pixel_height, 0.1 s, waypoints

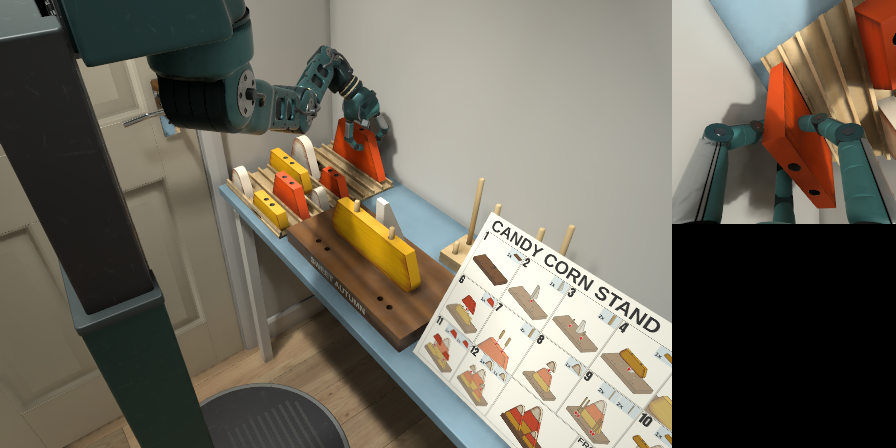R 74 670 1179, 21 97 15, -90 13 42, 29, tips 0 -21 150, 23 14 152, -18 10 150. Base. Camera 780, -1 63 78, 100 2 0

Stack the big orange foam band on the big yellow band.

R367134125501500500484t500507497i483490492m511494494 B500500500
